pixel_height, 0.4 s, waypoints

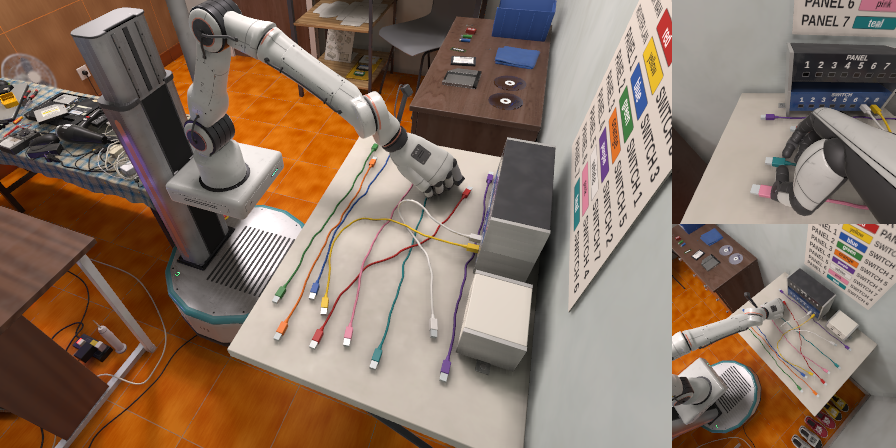R 235 697 810, 29 86 42, 75 7 -66, 5, tips 24 47 155, 25 86 157, 9 61 105, -14 57 94, -30 56 85. Base. Camera 698, -4 73 68, 100 5 0

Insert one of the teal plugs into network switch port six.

R438176001500500500495t500504500i500495500m500500500r500499500l500500500 B500501500
